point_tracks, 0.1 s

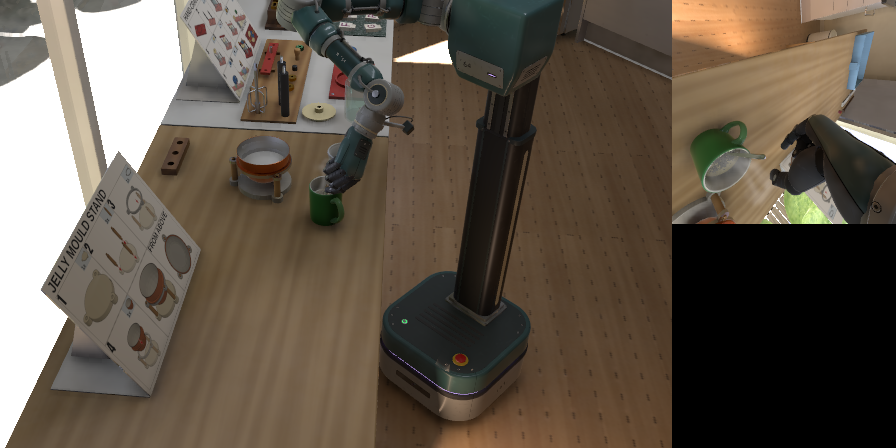R -15 -100 1729, -68 37 64, 4 88 -46, 20, tips 15 22 125, 15 71 125, 6 44 74, -10 40 66, -21 39 60. Base. Camera 1168, 2 -78 -63
0: (366.2, 155.6, 1.652)
1: (328.0, 170.6, 1.738)
2: (328.7, 186.1, 1.719)
3: (0.015, 0.022, 0.125)
4: (0.015, 0.071, 0.125)
5: (0.006, 0.044, 0.074)
6: (-0.010, 0.040, 0.066)
7: (-0.021, 0.039, 0.060)
base: (0.000, 0.000, 0.000)

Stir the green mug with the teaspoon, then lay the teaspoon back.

0: (363.1, 162.2, 1.672)
1: (325.8, 175.2, 1.759)
2: (326.4, 191.1, 1.742)
4: (0.015, 0.072, 0.125)
5: (0.006, 0.044, 0.075)
